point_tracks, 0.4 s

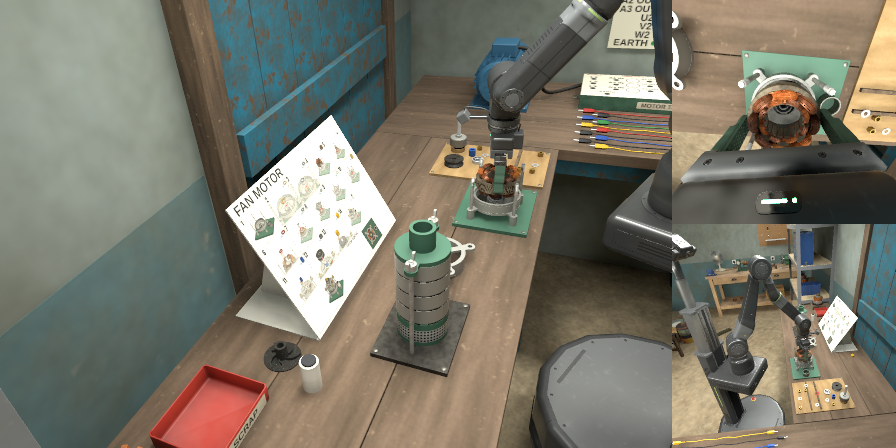R 379 -112 1222, 9 82 56, 24 -56 79, 100. Base. Camera 726, -9 -83 -56
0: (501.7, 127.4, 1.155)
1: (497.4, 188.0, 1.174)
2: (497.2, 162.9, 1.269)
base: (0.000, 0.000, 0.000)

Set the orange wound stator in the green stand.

0: (501.7, 131.1, 1.159)
1: (497.3, 190.3, 1.183)
2: (497.2, 167.1, 1.269)
